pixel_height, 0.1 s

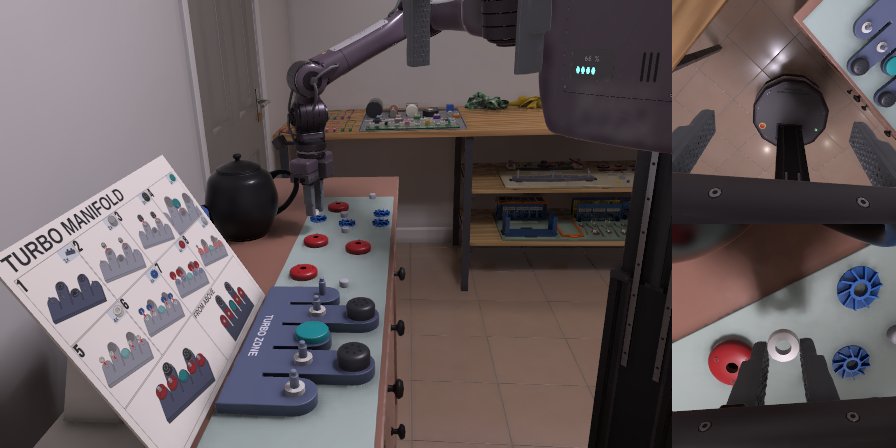R -68 413 1195, 0 100 0, 47 1 88, 25. L 106 39 480, 0 100 0, -56 0 83, 110. Camera 475, -2 35 93, 100 5 0

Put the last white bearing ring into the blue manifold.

R314201087500484500495 L467053436500500500500
